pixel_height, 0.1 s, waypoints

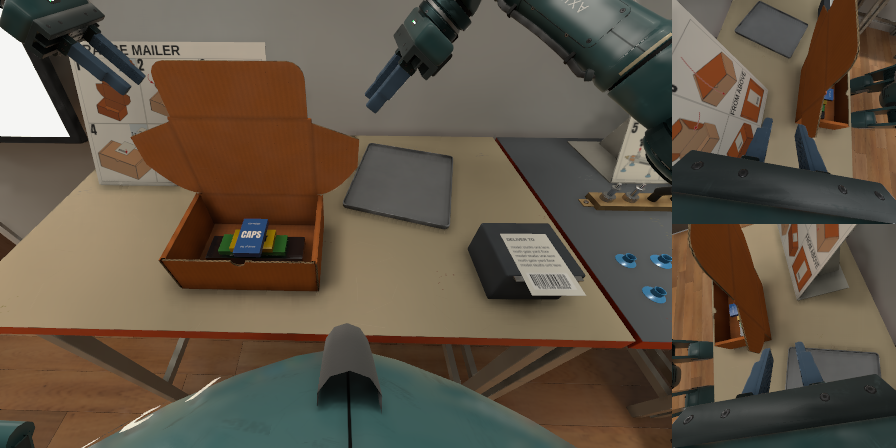R 62 188 455, -59 81 2, 3 0 100, 32. L -331 166 469, 61 79 -3, -6 1 -100, 33. Base. Head 2 47. Camera 429, 0 73 68, 100 0 0

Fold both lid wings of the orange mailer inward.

R373096242500500500500 L126078264 B461494507 E502498
